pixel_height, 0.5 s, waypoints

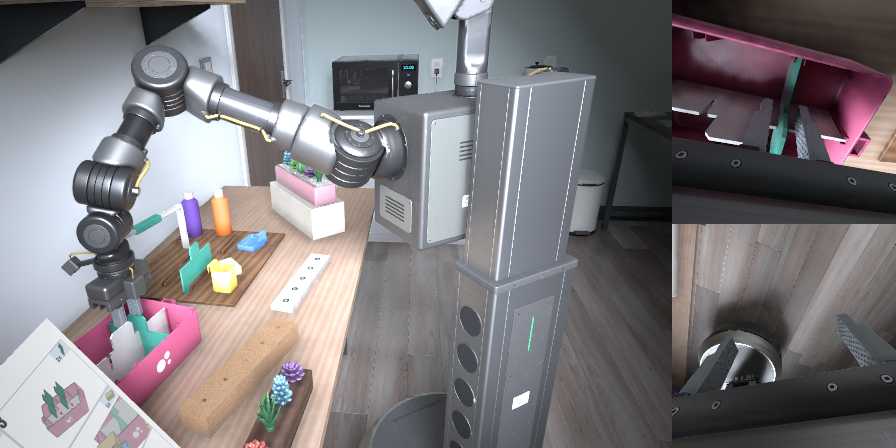R 434 568 1584, 0 100 0, 90 0 44, 110. L -411 534 763, 0 100 0, 32 0 95, 26. Camera 604, -2 40 92, 100 4 0

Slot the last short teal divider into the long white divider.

R466185036 L127306114500497500500
